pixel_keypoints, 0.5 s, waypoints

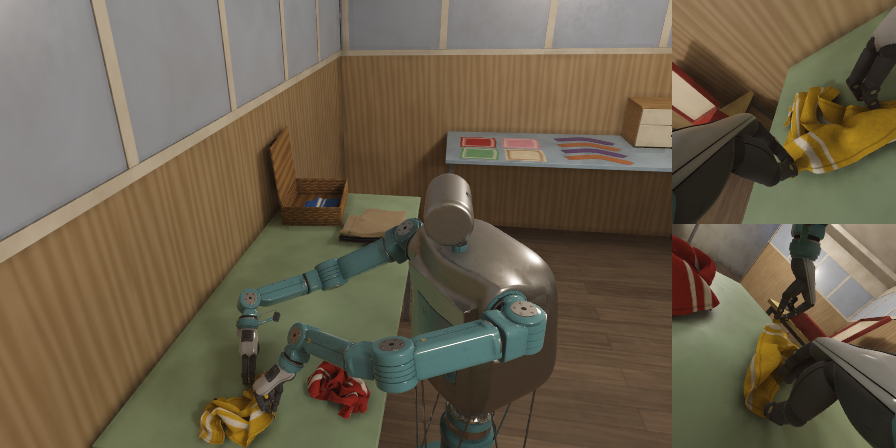R -246 446 1444, 2 99 15, 2 15 -99, 40, tips 15 19 124, 21 74 125, 4 74 125. L -168 476 1281, 4 90 43, 89 -22 39, 0, tips 15 -39 125, 17 -53 126, 6 -45 63. Base. Camera 1040, -3 -90 -43

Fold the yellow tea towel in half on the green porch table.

R413669500417719504414735498t499499500i500500501m500500500 L431719500439769501430776499t505462478i508540475m500500500 B500500500
